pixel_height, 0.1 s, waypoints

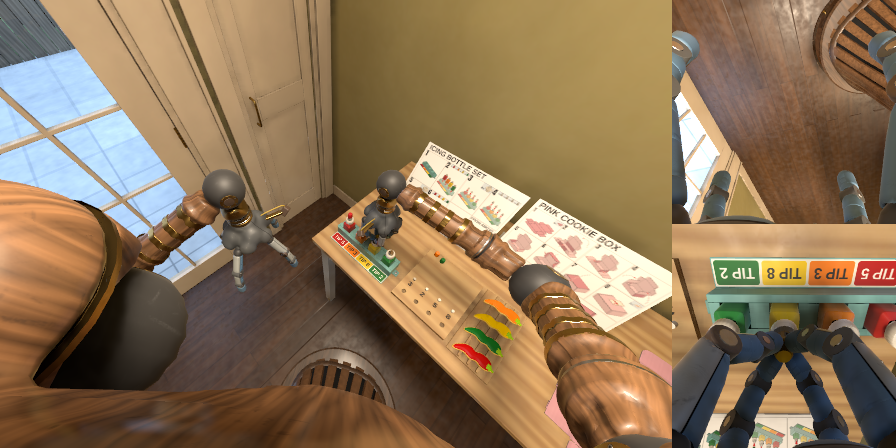R 157 795 478, 1 100 0, 3 0 100, 11, tips 0 -15 178, 15 0 178, 0 16 178, -16 0 178. L -229 665 342, 0 100 -1, 96 0 -29, 195, tips 0 110 179, 110 0 179, 0 -110 179, -110 0 179. Base. Camera 933, 0 83 56, 100 0 0

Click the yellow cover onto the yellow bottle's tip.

R377236137499500501498t500499500i501500500m500501500r499500500 L259252268500500500500 B500500500
